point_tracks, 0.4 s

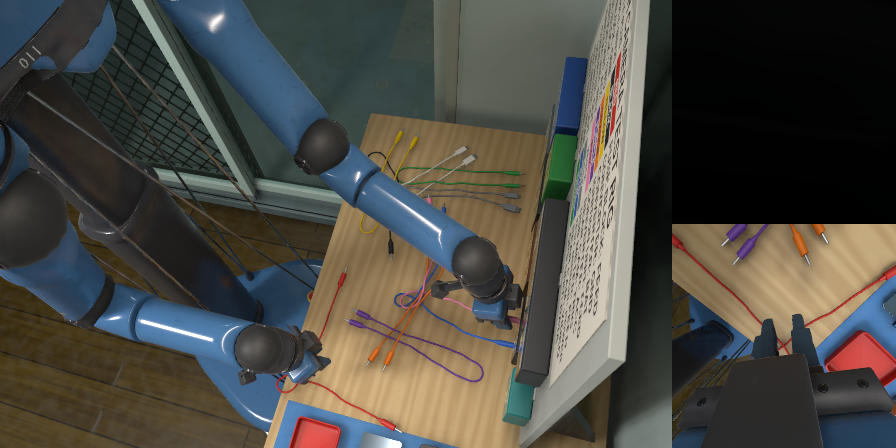R -34 258 1086, 39 28 88, 56 69 -46, 20. L 317 170 1057, 44 50 75, -28 87 -41, 28. Base. Camera 1156, -16 -47 -87
0: (288.4, 352.1, 0.981)
1: (311.8, 348.6, 1.095)
2: (322.9, 365.1, 1.077)
10: (489.1, 287.2, 0.967)
11: (502.1, 325.8, 1.047)
12: (506.1, 301.8, 1.067)
base: (0.000, 0.000, 0.000)

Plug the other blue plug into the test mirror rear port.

0: (288.1, 352.0, 0.981)
1: (311.5, 348.4, 1.095)
2: (322.7, 364.9, 1.077)
10: (463.6, 269.8, 0.965)
11: (482.2, 306.5, 1.046)
12: (483.4, 284.8, 1.065)
